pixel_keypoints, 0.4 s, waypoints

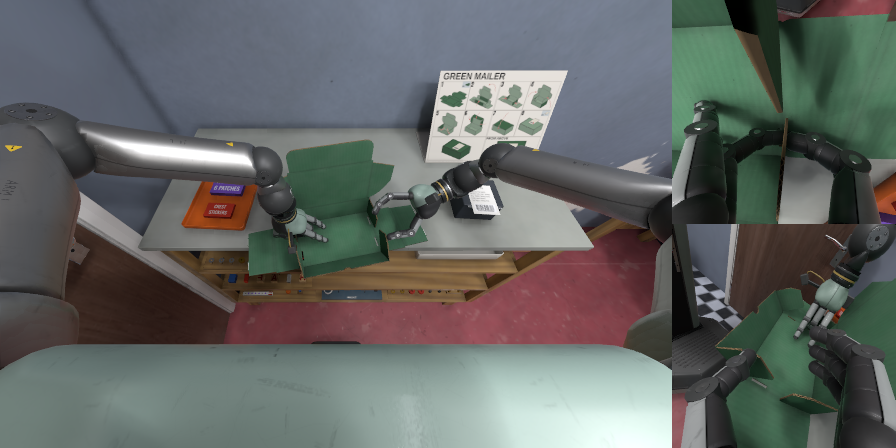R 130 -5 630, -86 48 17, -50 -87 -4, 61, tips 0 -42 145, 23 37 147, 0 37 147, -23 37 147. L -118 38 725, 6 42 90, -99 13 0, 0, tips 0 10 127, 23 -84 143, 0 -5 132, -23 -82 144. Base. Head 0 57. Camera 1464, 0 -54 -84

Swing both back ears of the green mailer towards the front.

R594479509556520467546481490t500503500i500501499m500501499r500501500 L452491501457518501466516501t500484486i500495497m500525481r500500500 B500500500
